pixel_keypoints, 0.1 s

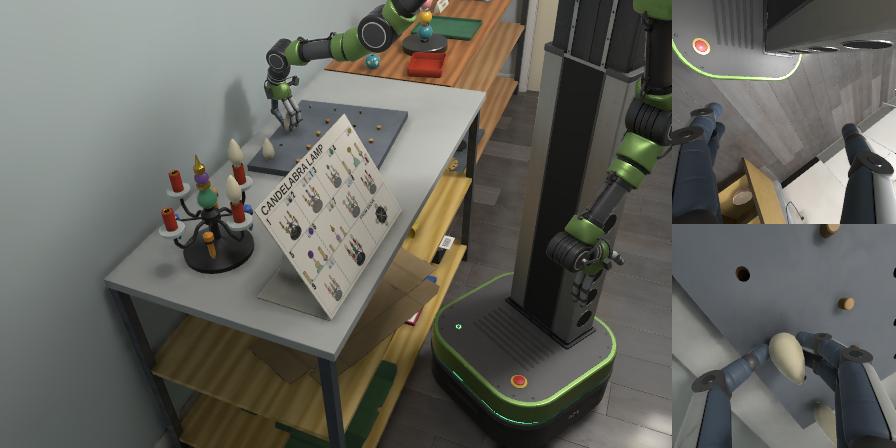R -151 -323 1990, 26 85 46, 71 16 -69, 26, tips 0 -23 144, 12 21 146, -12 20 147. L 671 144 1580, 40 57 72, 75 -66 11, 126, tips 0 75 145, 12 -74 147, -12 -74 147. Base. Camera 1810, -7 -78 -62

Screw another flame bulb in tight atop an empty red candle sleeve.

R441293498449345495455346500t500512496i500490497m500490497 L756545500780554500741611500 B500500500
